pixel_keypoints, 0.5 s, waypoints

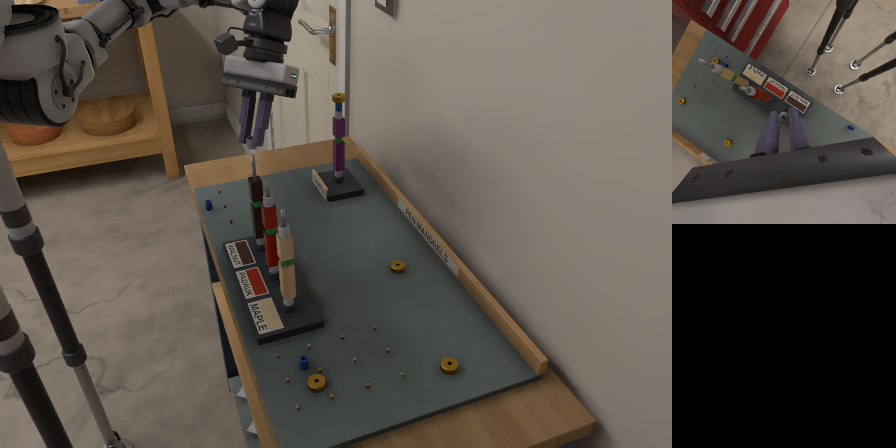R -136 -140 932, -18 96 20, -91 -24 33, 14. Base. Camera 685, 0 -81 -58

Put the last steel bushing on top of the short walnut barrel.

R429277515422389517411386512 B500500500
